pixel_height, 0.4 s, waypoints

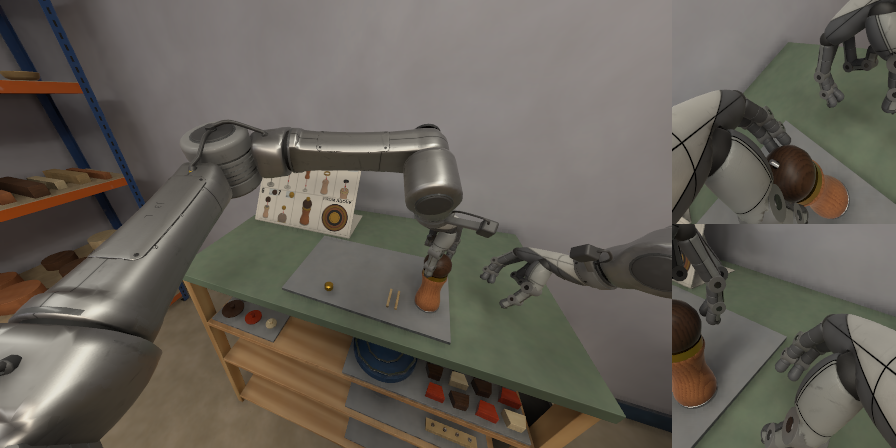R 350 365 353, -45 89 8, 16 0 99, 56, tips 13 15 134, 26 87 136, 7 86 135, -11 44 71. L 224 319 385, 0 100 0, -67 0 -75, 65, tips 12 -10 134, 25 -91 135, 7 -92 135, -11 -44 71. Base. Head 17 30. Camera 461, 0 50 87, 100 0 0

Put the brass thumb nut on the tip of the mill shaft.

R496287096500500500499t500499500i500501500m500500500r500500500 L436250172500500500501t500500500i501500500m501500500r500500500 B500499500
